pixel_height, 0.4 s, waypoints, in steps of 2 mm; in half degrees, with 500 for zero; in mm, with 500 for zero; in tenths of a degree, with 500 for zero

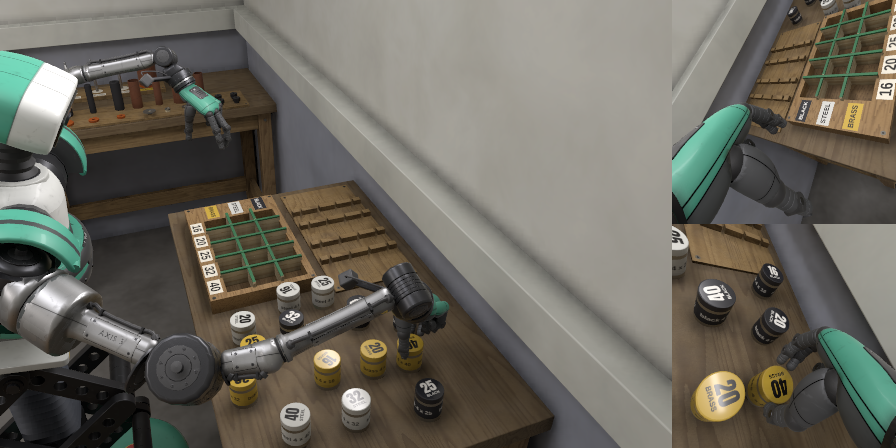R 128 719 748, 0 100 0, 42 0 91, 49, tips 15 15 124, 24 79 125, 6 79 125, -10 40 66, -21 39 60. L -341 602 1361, -1 100 -1, -91 -1 41, 93, tips 15 7 124, 24 -101 126, 7 -101 125, -10 -40 66, -21 -39 60. Base. Camera 1642, 0 54 84, 100 1 0

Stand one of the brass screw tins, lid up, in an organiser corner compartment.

R410341459500500500488t500504500i500495500m500492500r500500499l500500500 L205139520t500500500i500500500m500499499r500500500l500500500 B500500500
